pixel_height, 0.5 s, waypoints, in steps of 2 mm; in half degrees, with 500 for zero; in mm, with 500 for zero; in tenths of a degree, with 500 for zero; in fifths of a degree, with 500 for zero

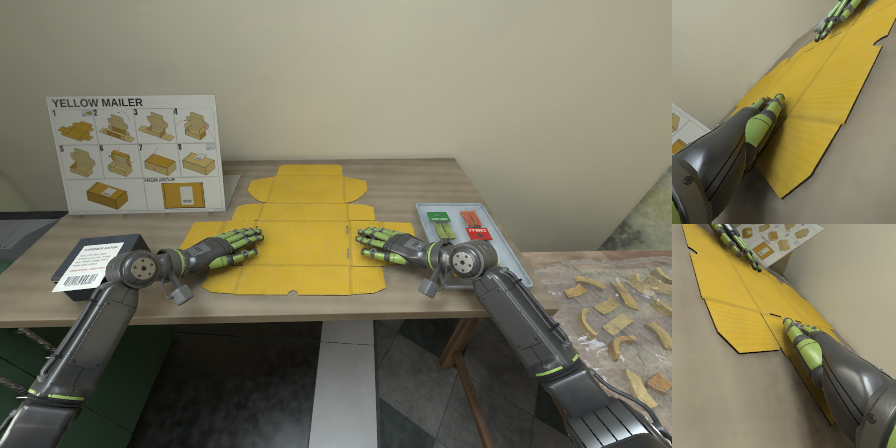R 121 537 451, -25 94 22, -66 -33 67, 29, tips 56 104 75, 26 142 99, 4 154 101, -18 145 97, -39 120 89. L -243 539 446, 21 94 27, -58 34 -74, 30, tips 55 -104 74, 26 -144 97, 5 -154 101, -18 -145 97, -39 -122 87. Base. Head -3 41. Camera 1355, 0 66 75, 100 0 0

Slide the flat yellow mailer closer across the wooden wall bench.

R384270405499500500499t500500500i501502497m500500499r500500500l500502497 L235272405500500500499t500500500i500500501m500501501r500500500l500498497 B500500500 E501499
